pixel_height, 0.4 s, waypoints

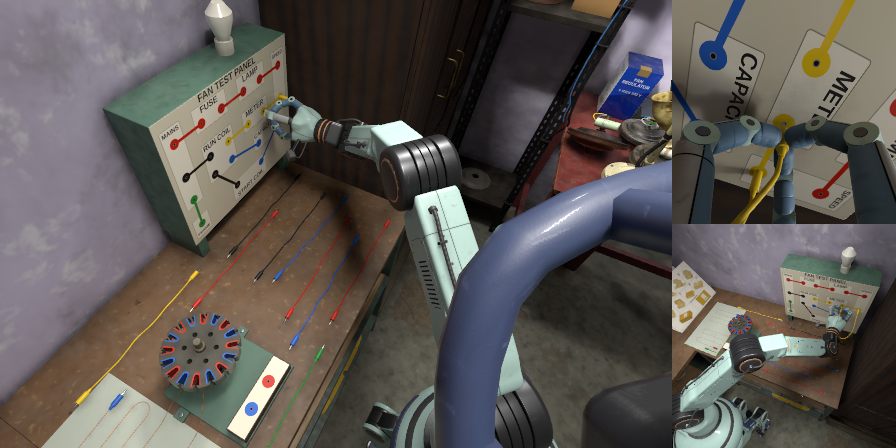R -144 576 837, -88 5 48, 0 -99 12, 6, tips 0 -11 132, 8 5 132, -10 6 132. Base. Camera 852, 4 77 63, 100 -5 0

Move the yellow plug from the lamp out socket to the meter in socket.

R267112275500500500499t500516488i479488479m522486478 B500500500
